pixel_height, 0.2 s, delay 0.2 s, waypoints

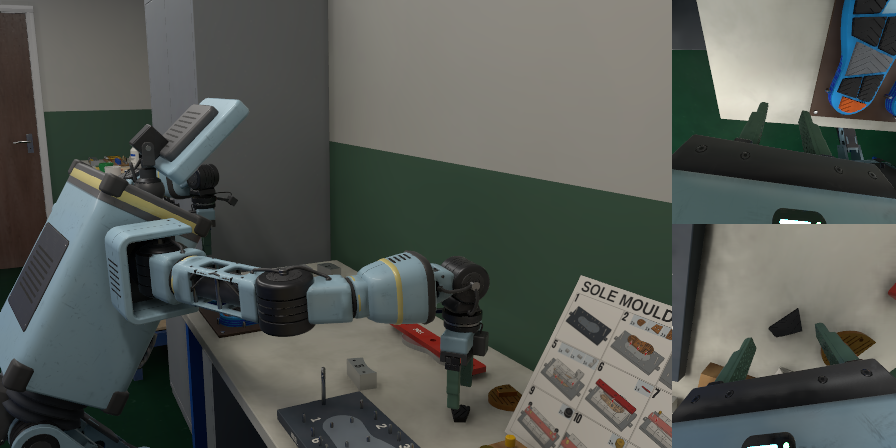R 218 540 1078, 0 100 0, 42 0 91, 83. L -376 460 1812, 1 100 0, 29 0 -96, 44. Base. Camera 584, 0 21 98, 100 1 0

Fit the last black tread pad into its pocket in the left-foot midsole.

R459390043500500500482 L206248124499500500500 B500500500
